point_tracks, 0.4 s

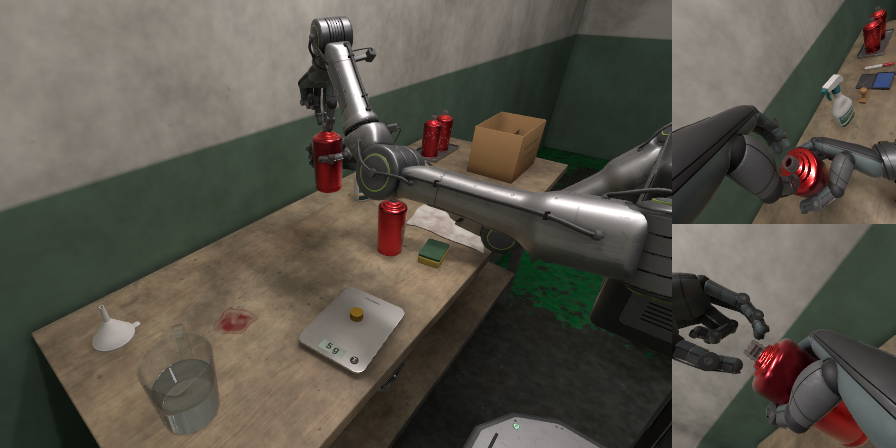R -52 -191 1045, -87 25 -42, -49 -46 74, 48, tips 18 18 147, 25 90 149, 5 78 149, -15 82 145, -33 97 129. L -26 -273 1016, 0 85 53, 29 51 -81, 43, tips 18 -25 148, 29 -86 149, 8 -86 149, -11 -47 78, -25 -46 71. Camera 677, 0 -85 -53
0: (353.2, 146.3, 1.095)
1: (321.7, 157.7, 1.020)
2: (310.5, 149.7, 1.070)
3: (0.018, 0.018, 0.147)
4: (0.025, 0.090, 0.149)
5: (0.005, 0.078, 0.149)
6: (-0.015, 0.082, 0.145)
7: (-0.033, 0.097, 0.129)
10: (324.7, 73.3, 0.952)
11: (328.5, 124.2, 0.990)
12: (322.2, 117.4, 1.041)
13: (0.018, -0.025, 0.148)
14: (0.029, -0.086, 0.149)
15: (0.008, -0.086, 0.149)
16: (-0.011, -0.047, 0.078)
17: (-0.025, -0.046, 0.071)

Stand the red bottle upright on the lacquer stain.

0: (353.3, 145.9, 1.094)
1: (320.5, 156.5, 1.025)
2: (311.8, 150.3, 1.064)
3: (0.019, 0.038, 0.145)
4: (0.025, 0.081, 0.148)
5: (0.006, 0.065, 0.143)
6: (-0.015, 0.077, 0.144)
7: (-0.033, 0.095, 0.129)
10: (325.2, 75.6, 0.955)
11: (328.2, 125.5, 0.998)
12: (323.2, 120.1, 1.038)
13: (0.018, -0.033, 0.148)
14: (0.028, -0.079, 0.149)
15: (0.007, -0.079, 0.149)
